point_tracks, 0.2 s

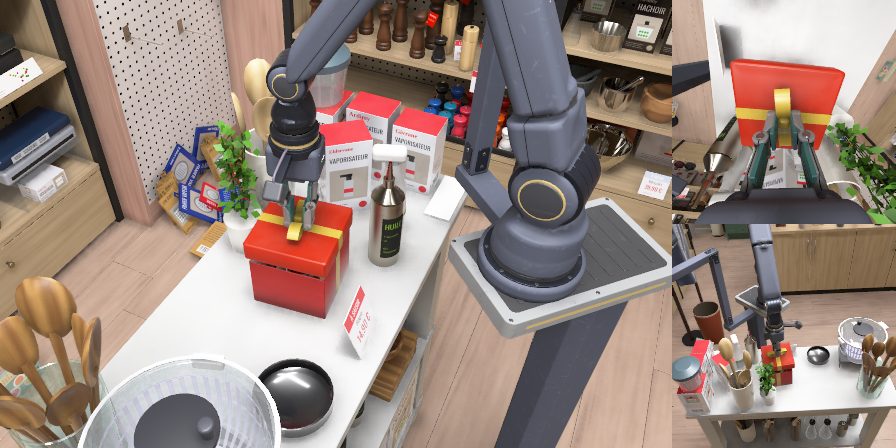R -53 -11 901, 0 73 68, -98 -13 14, 15. Camera 761, 0 -73 -69
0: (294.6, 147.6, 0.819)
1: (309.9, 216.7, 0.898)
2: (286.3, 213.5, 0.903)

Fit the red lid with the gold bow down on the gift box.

0: (295.4, 149.2, 0.828)
1: (305.6, 216.5, 0.909)
2: (292.2, 214.7, 0.912)
